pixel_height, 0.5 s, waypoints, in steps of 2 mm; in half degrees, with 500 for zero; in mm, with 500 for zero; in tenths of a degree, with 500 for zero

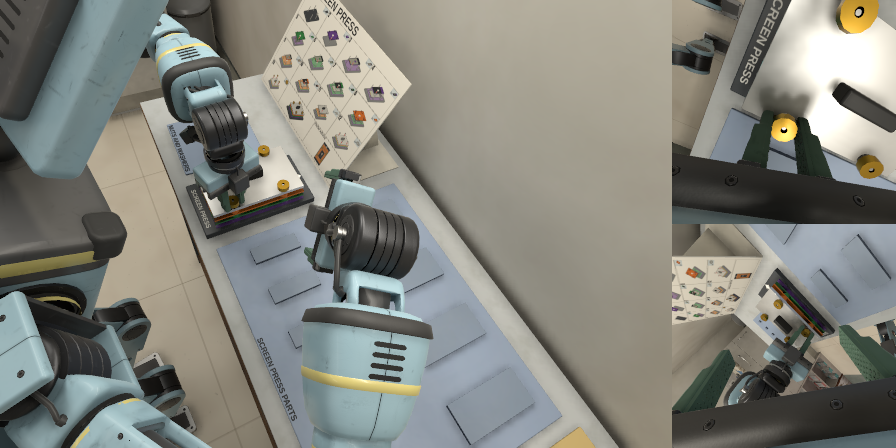R 36 530 364, -22 73 65, -20 62 -76, 110. L -134 711 508, 0 100 0, 73 0 69, 23. Base. Camera 1631, 9 83 55, 99 -10 0

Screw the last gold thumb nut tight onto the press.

R322214550 L232200461500500500515 B500500500
